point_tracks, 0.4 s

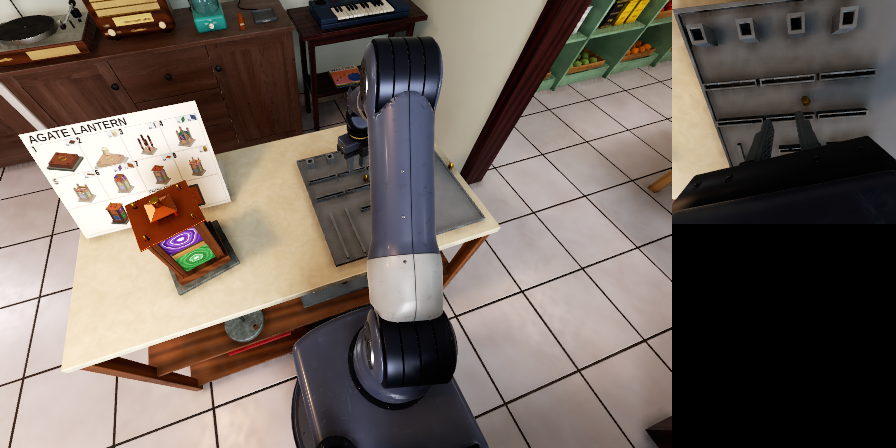R 61 -178 905, -1 53 85, 86 -43 28, 32. Base. Camera 757, 0 -55 -84
0: (358.1, 133.5, 0.803)
1: (347.7, 167.8, 0.897)
2: (362.1, 161.3, 0.912)
base: (0.000, 0.000, 0.000)

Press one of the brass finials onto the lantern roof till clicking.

0: (370.8, 136.1, 0.840)
1: (359.8, 169.0, 0.934)
2: (373.6, 162.8, 0.948)
